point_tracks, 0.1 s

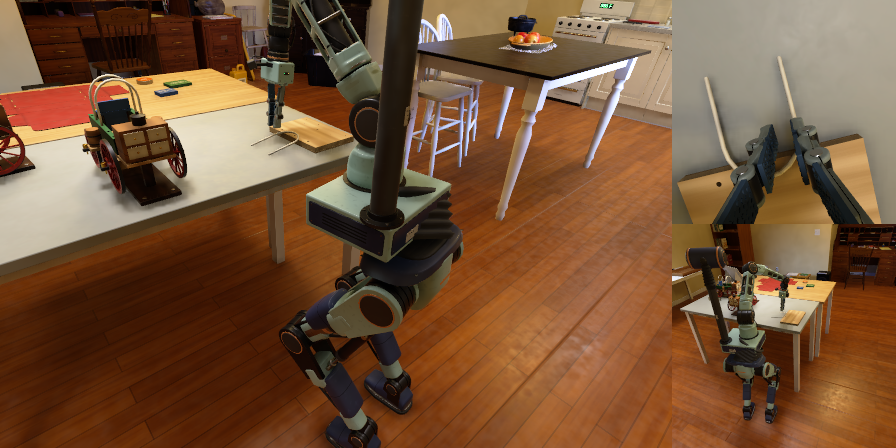R -199 -335 1306, -13 88 45, -67 -41 61, 18. Base. Camera 1320, 3 -84 -54
0: (275.7, 80.8, 1.251)
1: (277.0, 120.9, 1.294)
2: (270.1, 117.9, 1.317)
base: (0.000, 0.000, 0.000)

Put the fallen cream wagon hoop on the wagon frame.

0: (285.4, 81.3, 1.263)
1: (284.4, 122.4, 1.279)
2: (270.7, 116.5, 1.325)
